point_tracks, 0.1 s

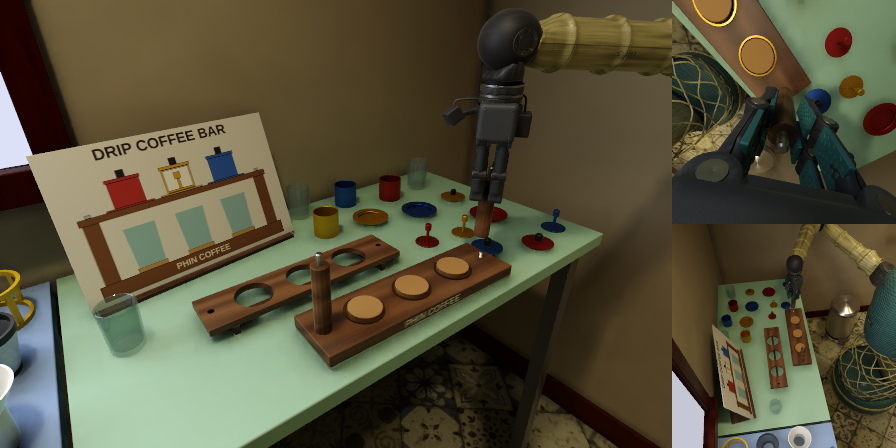R 261 -63 695, 3 89 45, 35 -43 83, 24. Camera 433, -3 -89 -45
0: (496.5, 116.5, 0.641)
1: (485.4, 191.5, 0.676)
2: (486.4, 182.3, 0.713)

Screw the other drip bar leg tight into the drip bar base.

0: (498.0, 126.0, 0.648)
1: (488.1, 197.1, 0.693)
2: (488.3, 192.7, 0.710)
